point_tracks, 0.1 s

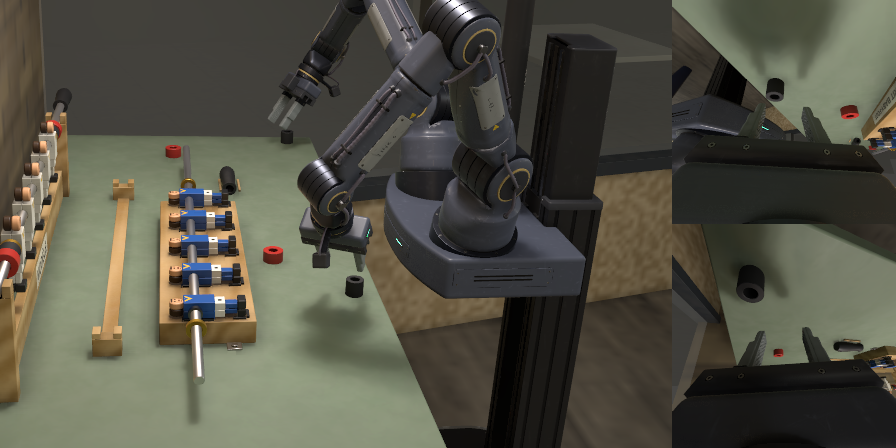R -143 -259 2478, -55 83 1, 52 35 -78, 52. L 12 63 1711, 13 54 83, -95 -17 26, 52. Base. Camera 779, 6 -92 -38
0: (304.5, 79.9, 2.477)
1: (271.3, 115.9, 2.506)
2: (284.9, 123.7, 2.450)
10: (333.1, 221.9, 1.612)
11: (322.4, 255.5, 1.721)
12: (362.1, 263.1, 1.702)
base: (0.000, 0.000, 0.000)

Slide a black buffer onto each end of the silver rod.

0: (314.5, 84.3, 2.522)
1: (278.1, 115.7, 2.550)
2: (289.1, 123.5, 2.490)
10: (339.5, 232.5, 1.629)
11: (333.4, 257.8, 1.745)
12: (372.1, 265.9, 1.723)
